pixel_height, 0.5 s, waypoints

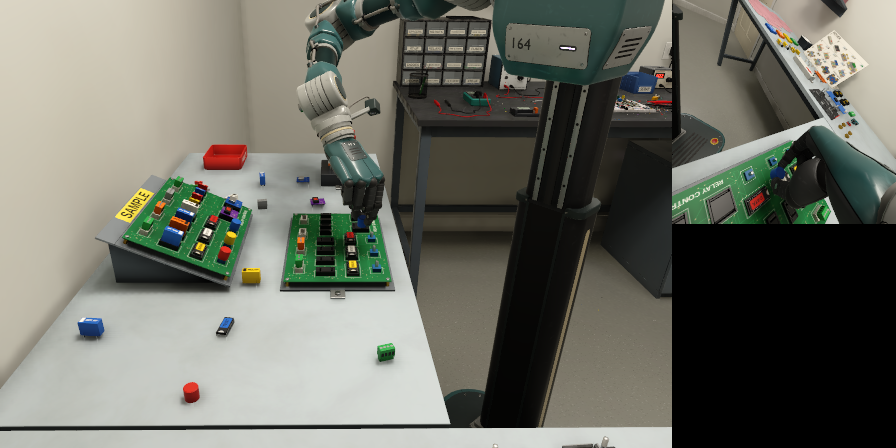R 51 378 813, 0 100 -1, 59 -1 -81, 6, tips 15 31 124, 16 59 125, 6 45 63, -10 43 56, -22 42 51. Base. Camera 456, 0 44 90, 100 -1 0

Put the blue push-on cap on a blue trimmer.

R371220057500481499494t501512497i502489496m500500501r500500500l500500500 B500500500
